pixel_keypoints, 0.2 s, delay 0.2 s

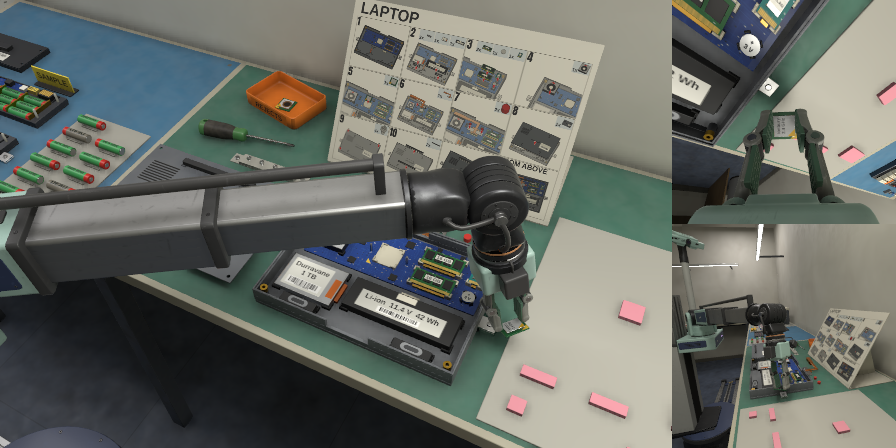R 242 126 894, 26 70 66, 94 -35 1, 26. Base. Camera 820, -6 -67 -74

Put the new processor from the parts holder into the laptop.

R625513537636618515642586543 B500500500
